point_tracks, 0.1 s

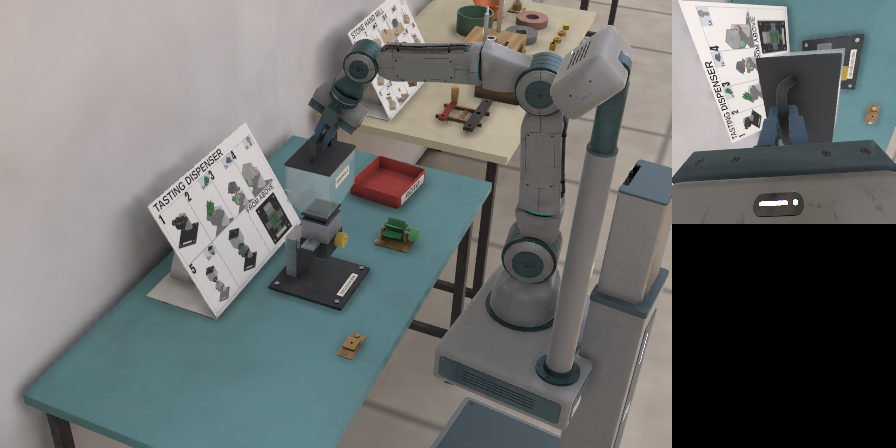R -33 -181 1914, -40 64 66, 81 58 -7, 11. Base. Camera 2092, 0 -82 -57
0: (342.0, 98.2, 1.835)
1: (313.8, 134.8, 1.915)
2: (325.6, 143.1, 1.913)
base: (0.000, 0.000, 0.000)

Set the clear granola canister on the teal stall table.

0: (342.2, 85.6, 1.813)
1: (315.7, 124.7, 1.893)
2: (323.4, 130.1, 1.892)
base: (0.000, 0.000, -0.001)
